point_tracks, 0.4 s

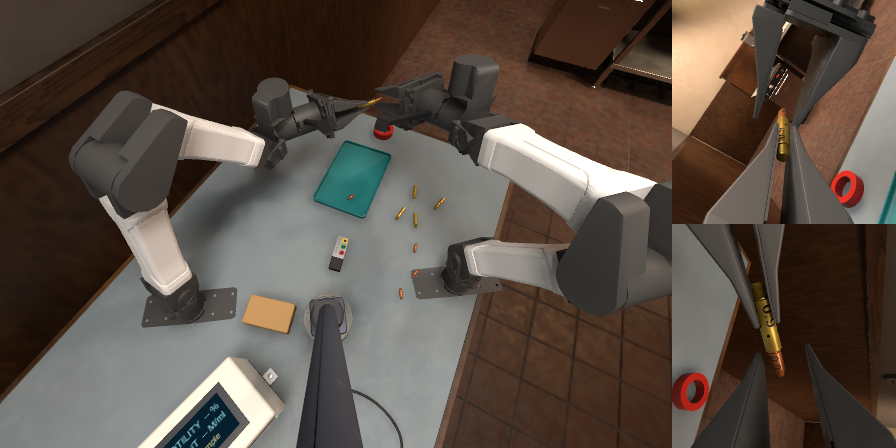R 93 -267 588, -53 -57 63, -12 -68 -72, 30. L 57 -247 581, 90 -40 20, 20 76 62, 9. Camera 626, 0 -47 -88
0: (419.6, 116.0, 0.513)
1: (378.9, 108.9, 0.606)
2: (378.7, 85.0, 0.570)
10: (309.8, 123.7, 0.557)
11: (363.0, 112.1, 0.590)
12: (361.1, 98.1, 0.573)

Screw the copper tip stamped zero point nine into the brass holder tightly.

0: (419.6, 116.3, 0.514)
1: (378.9, 102.2, 0.596)
2: (378.8, 92.7, 0.581)
10: (309.6, 122.8, 0.555)
11: (362.7, 108.5, 0.585)
12: (361.2, 98.6, 0.572)
